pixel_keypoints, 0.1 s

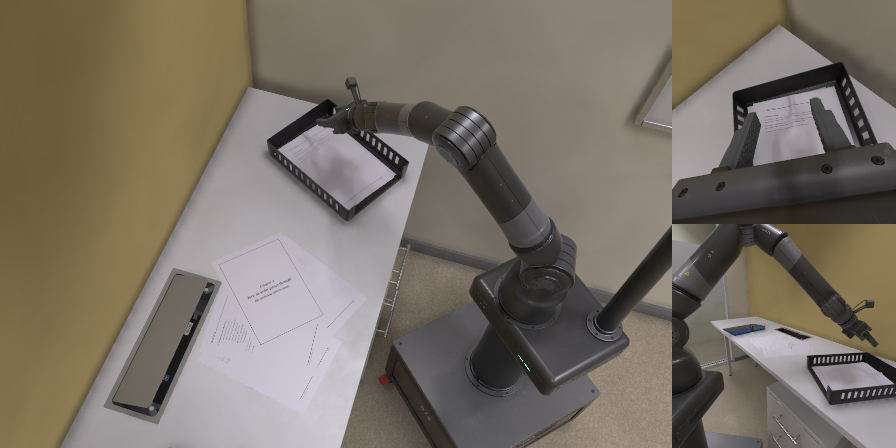R -17 -301 1902, -56 -14 81, 73 -55 41, 60. Camera 1599, 4 -55 -83

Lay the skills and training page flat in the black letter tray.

R527335477486351473516320483
